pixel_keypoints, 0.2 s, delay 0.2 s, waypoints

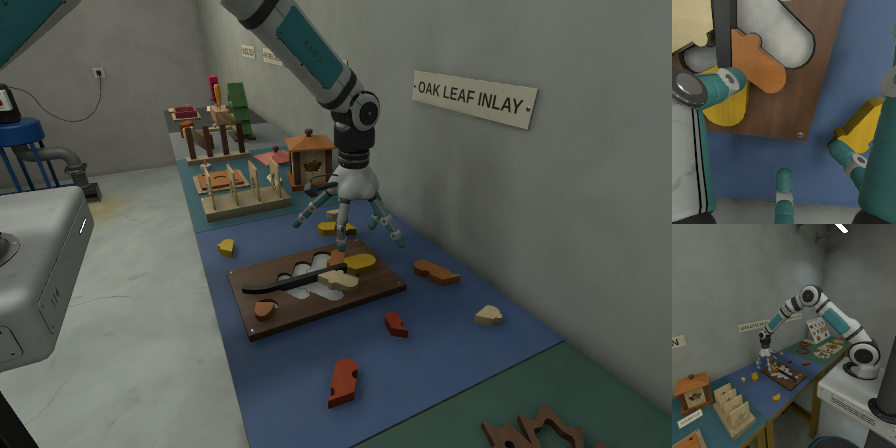R 34 14 767, 0 87 49, 34 -46 82, 98, tips 0 -63 147, 112 -36 129, 32 44 147, -32 44 147, -113 -37 129. Base. Camera 439, -1 -88 -48

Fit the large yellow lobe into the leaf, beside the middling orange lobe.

R512423532507514547515486513t500514500i500500500m489485490r511485490l500500500 B500499500
